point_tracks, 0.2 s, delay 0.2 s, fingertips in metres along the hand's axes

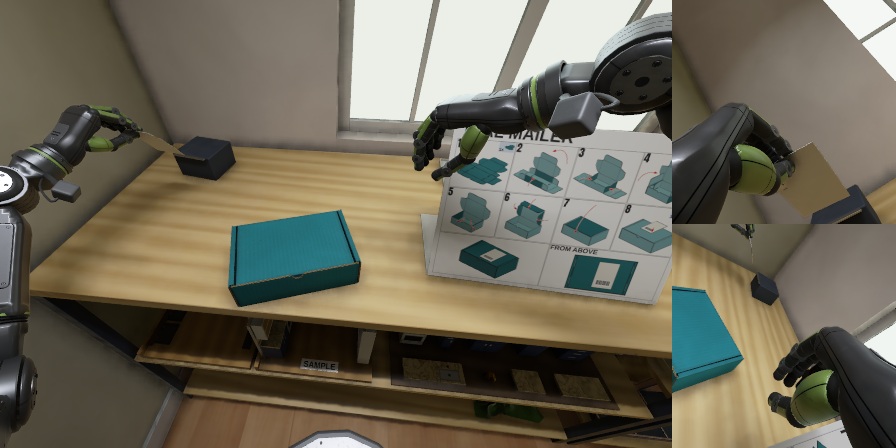R 146 -88 410, -20 56 80, -73 -63 26, 13, tips 15 33 124, 21 61 125, 4 61 125, -13 62 122, -27 64 109. L -423 -191 554, 31 -24 92, -17 94 30, 0, tips 14 -44 123, 20 -53 125, 2 -52 125, -12 -43 120, -27 -49 109. Base. Camera 1320, 1 -72 -70
0: (478.8, 91.7, 0.314)
1: (438.6, 172.6, 0.405)
2: (420.8, 160.2, 0.414)
3 thumb: (0.015, 0.033, 0.124)
4 index: (0.021, 0.061, 0.125)
5 middle: (0.004, 0.061, 0.125)
6 ring: (-0.013, 0.062, 0.122)
7 little: (-0.027, 0.064, 0.109)
10: (60.1, 126.1, 0.444)
11: (133.0, 136.5, 0.557)
12: (132.4, 126.5, 0.551)
13 thumb: (0.014, -0.044, 0.123)
14 index: (0.020, -0.053, 0.125)
15 middle: (0.002, -0.052, 0.125)
16 ring: (-0.012, -0.043, 0.120)
17 little: (-0.027, -0.049, 0.109)
base: (0.000, 0.000, 0.000)

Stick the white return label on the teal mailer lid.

0: (484.3, 92.1, 0.312)
1: (442.3, 173.2, 0.403)
2: (424.3, 160.6, 0.412)
4 index: (0.021, 0.062, 0.125)
6 ring: (-0.013, 0.061, 0.122)
10: (60.5, 125.0, 0.440)
11: (133.7, 135.6, 0.553)
12: (133.1, 125.5, 0.547)
13 thumb: (0.021, -0.070, 0.109)
14 index: (0.020, -0.033, 0.115)
15 middle: (0.005, -0.041, 0.119)
16 ring: (-0.012, -0.044, 0.120)
base: (-0.051, -0.091, 0.077)
